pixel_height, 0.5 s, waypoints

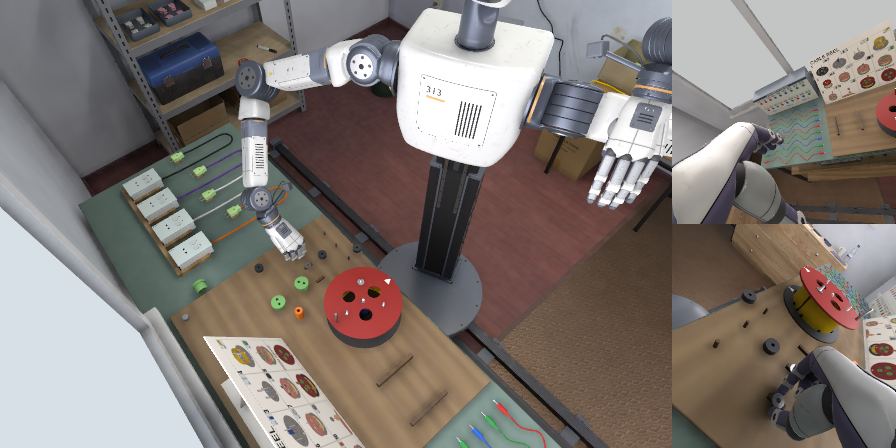R -200 1150 727, 0 100 0, 75 0 -66, 7, tips 16 30 125, 16 61 125, 7 44 74, -10 40 66, -21 39 60. L 423 609 523, 0 100 0, 46 0 89, 96, tips 15 12 123, 21 -106 124, 4 -106 125, -13 -107 122, -28 -104 102. Base. Camera 1177, -5 81 58, 100 7 0

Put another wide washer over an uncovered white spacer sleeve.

R294249041500500500493t500504499i501496499m500500496r500500497l501501497 L601173568 B500500500
